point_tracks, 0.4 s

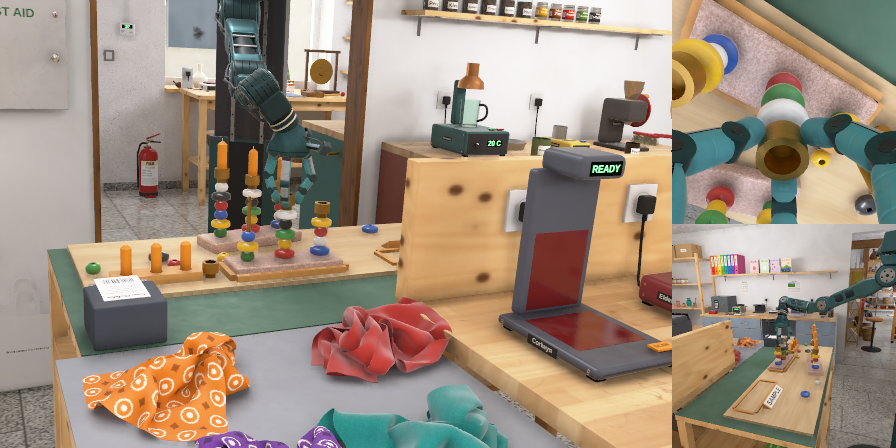R -105 -56 1560, -6 97 25, -89 6 -44, 30, tips 0 -23 153, 19 11 153, -21 12 152. Base. Camera 525, 6 -96 -26
0: (288.7, 141.5, 1.529)
1: (296.8, 196.5, 1.571)
2: (275.4, 197.5, 1.549)
3: (0.000, -0.023, 0.153)
4: (0.019, 0.011, 0.153)
5: (-0.021, 0.012, 0.152)
base: (0.000, 0.000, 0.000)

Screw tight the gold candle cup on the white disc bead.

0: (288.7, 141.5, 1.529)
1: (293.0, 198.0, 1.555)
2: (279.1, 195.8, 1.566)
3: (0.000, -0.011, 0.147)
4: (0.006, 0.004, 0.146)
5: (-0.007, 0.004, 0.146)
